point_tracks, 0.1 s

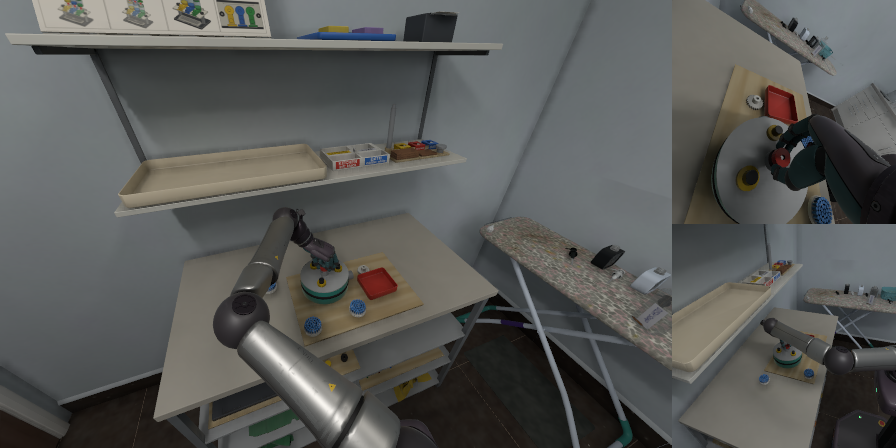R -42 152 874, 0 82 57, 100 4 -5, 22, tips 16 28 124, 23 65 125, 7 66 126, -10 40 66, -21 40 59. Base. Camera 740, 0 -82 -57
0: (322.3, 239.1, 0.805)
1: (317.4, 265.0, 0.875)
2: (329.1, 265.5, 0.873)
3: (0.016, 0.028, 0.124)
4: (0.023, 0.065, 0.125)
5: (0.007, 0.066, 0.126)
6: (-0.010, 0.040, 0.066)
7: (-0.021, 0.040, 0.059)
base: (0.000, 0.000, 0.000)

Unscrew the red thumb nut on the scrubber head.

0: (322.0, 239.0, 0.804)
1: (320.0, 266.7, 0.867)
2: (325.9, 264.1, 0.877)
3: (0.017, 0.054, 0.114)
4: (0.022, 0.054, 0.121)
5: (0.006, 0.053, 0.120)
6: (-0.010, 0.040, 0.063)
7: (-0.021, 0.040, 0.057)
